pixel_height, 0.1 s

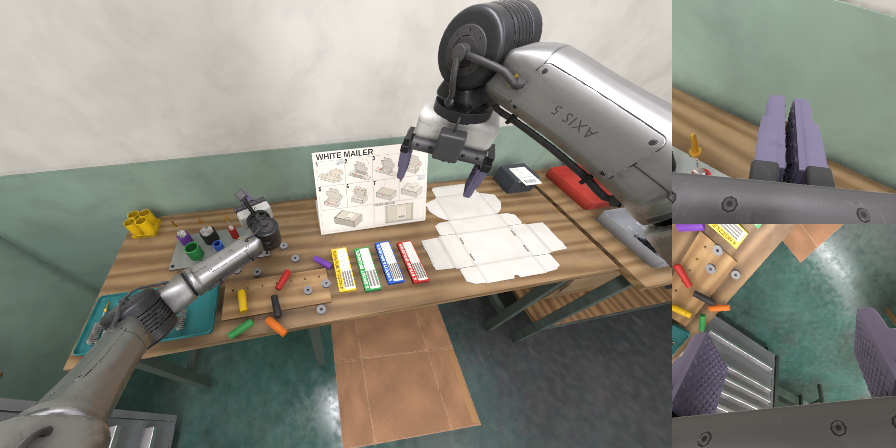R 161 249 313, 0 100 0, 91 0 -42, 94. L -292 546 569, -56 0 83, 83 0 56, 4. Camera 740, 0 76 65, 100 0 0

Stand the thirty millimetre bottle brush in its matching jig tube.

R435174491 L244199191500500500496
